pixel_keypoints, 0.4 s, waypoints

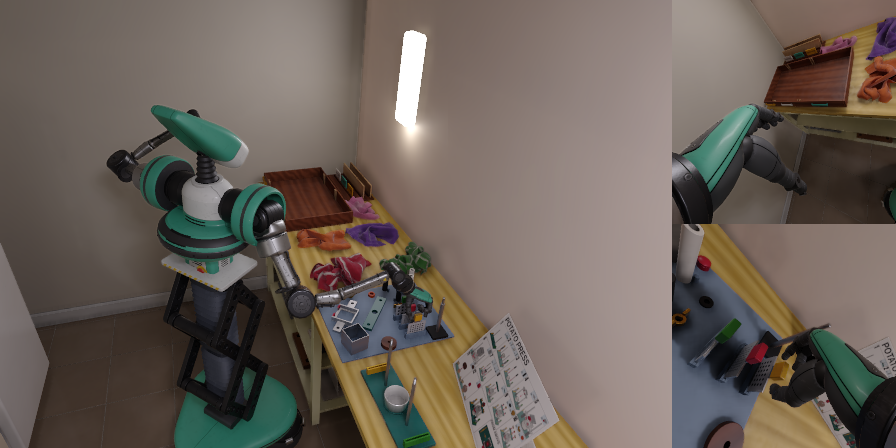R 295 328 1636, 2 94 34, 95 -13 30, 27, tips 15 18 124, 15 76 125, 6 43 74, -10 41 66, -21 39 60. L -500 -287 1971, -4 86 52, -50 43 -75, 96, tips 15 12 123, 21 -106 124, 4 -106 125, -13 -107 122, -28 -104 102. Base. Camera 2044, 4 -85 -52

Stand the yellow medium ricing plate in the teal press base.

R582590500576636501585634499t501505500i500495500m500500500r500500500l500500500 L382360500375406500393393500 B500500500
